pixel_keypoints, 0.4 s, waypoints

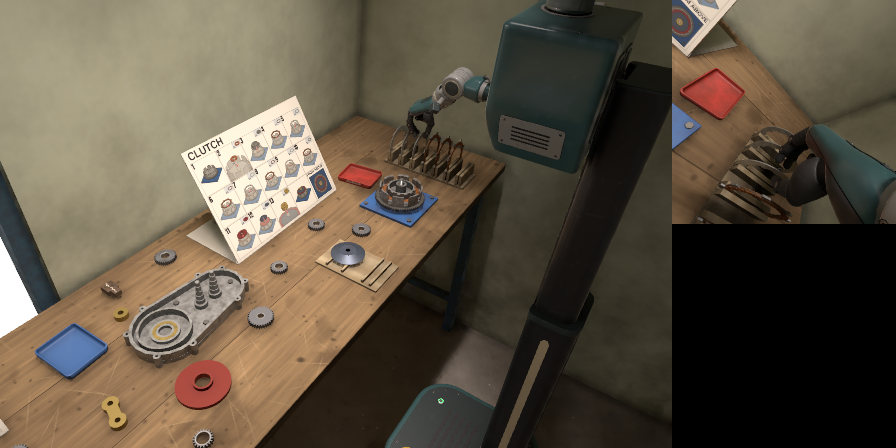R 265 -284 1599, 10 69 72, -82 -36 45, 16, tips 15 31 124, 23 62 125, 6 62 125, -10 40 66, -22 39 60. Base. Camera 861, 2 -79 -61

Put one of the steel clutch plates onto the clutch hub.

R584317503586368504579364501t500502500i500500500m500498500r500500501l500500500 B501501500
